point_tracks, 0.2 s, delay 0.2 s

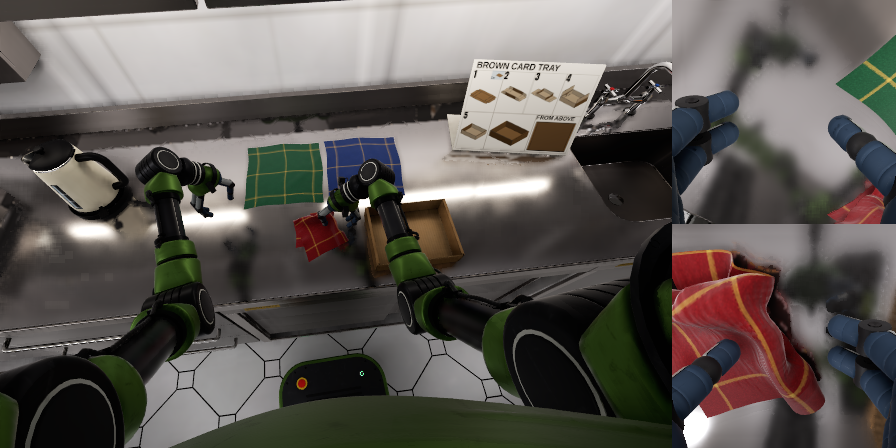R 5 -8 961, -14 50 86, 98 -6 19, 59, tips 0 -39 146, 12 37 147, -12 37 147. L -352 -61 913, 0 49 87, 73 -60 33, 60, tips 0 39 146, 12 -38 147, -12 -38 147. Base. Camera 873, 0 -48 -88
0: (342.5, 199.2, 0.858)
1: (324.2, 221.3, 0.953)
2: (348.6, 219.9, 0.968)
3: (0.000, -0.039, 0.146)
4: (0.012, 0.037, 0.147)
5: (-0.012, 0.037, 0.147)
10: (202.5, 178.0, 0.808)
11: (229.1, 195.0, 0.926)
12: (206.3, 210.5, 0.900)
13: (0.000, 0.039, 0.146)
14: (0.012, -0.038, 0.147)
15: (-0.012, -0.038, 0.147)
base: (0.000, 0.000, 0.000)

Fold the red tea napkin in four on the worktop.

0: (339.6, 191.6, 0.823)
1: (323.1, 215.4, 0.921)
2: (348.6, 213.3, 0.932)
3: (0.000, -0.039, 0.145)
4: (0.012, 0.038, 0.147)
10: (202.5, 178.0, 0.808)
11: (229.1, 195.0, 0.926)
12: (206.2, 210.5, 0.900)
14: (0.012, -0.039, 0.147)
